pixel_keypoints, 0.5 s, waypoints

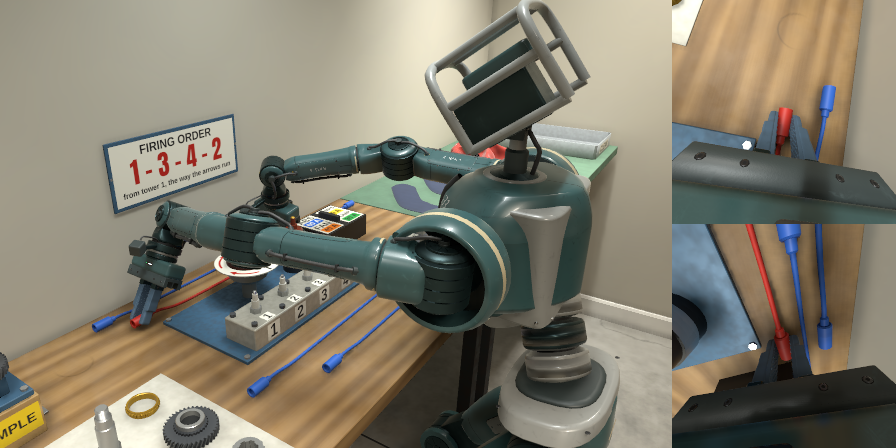R -145 51 1446, 2 84 54, -81 -30 50, 18. L -392 186 1127, -30 95 -9, -82 -21 52, 18. Base. Camera 1466, -1 -92 -39

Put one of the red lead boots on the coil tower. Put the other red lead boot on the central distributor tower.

R458414506451485471445483465 L318490426316572473324575484 B500500500
